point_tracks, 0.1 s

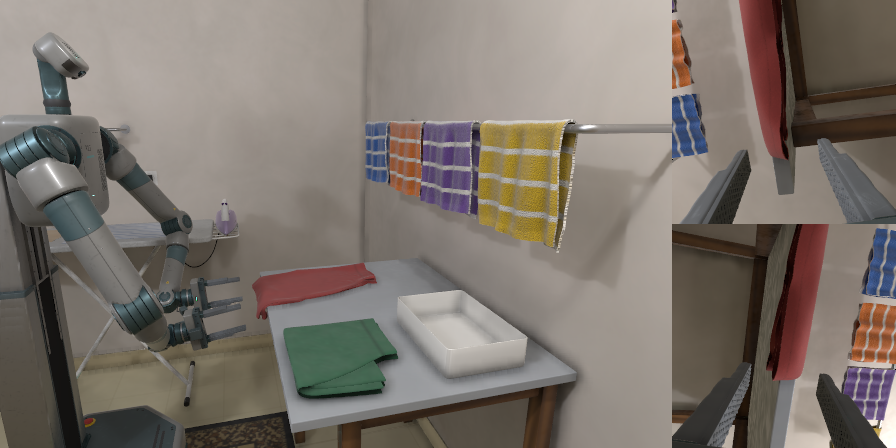R -320 311 1364, 96 -22 19, -16 -95 -28, 69. L -376 251 1574, 96 -13 23, 7 96 26, 71. Base. Camera 1392, 0 -97 -24
0: (202.0, 326.2, 1.341)
1: (241.8, 328.3, 1.377)
2: (235.8, 304.7, 1.352)
10: (204.6, 293.9, 1.547)
11: (238.6, 299.2, 1.586)
12: (235.4, 277.5, 1.563)
base: (0.000, 0.000, 0.000)

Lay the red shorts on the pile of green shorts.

0: (204.3, 332.6, 1.349)
1: (244.1, 330.3, 1.381)
2: (235.0, 307.8, 1.354)
10: (206.4, 301.4, 1.555)
11: (241.0, 301.8, 1.589)
12: (234.1, 281.0, 1.563)
